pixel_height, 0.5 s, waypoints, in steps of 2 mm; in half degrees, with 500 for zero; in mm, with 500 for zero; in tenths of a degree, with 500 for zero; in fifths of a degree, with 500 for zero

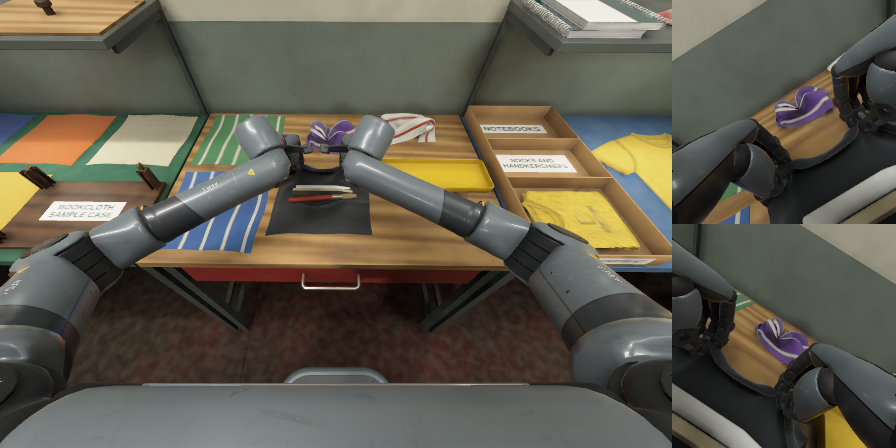R 25 490 538, -14 99 8, 0 -8 100, 0, tips 17 43 121, 24 57 124, 6 55 124, -13 52 121. L -106 491 538, 14 99 8, 0 8 -100, 0, tips 17 -43 122, 24 -57 124, 6 -55 123, -13 -52 121. Base. Head 0 55. Camera 1304, 0 82 57, 100 0 0

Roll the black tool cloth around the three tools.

R344168400492500500500t502512495i499491496m500497499r500500500 L298168400493500500500t502488495i499510496m500503498r500500500 B500500500
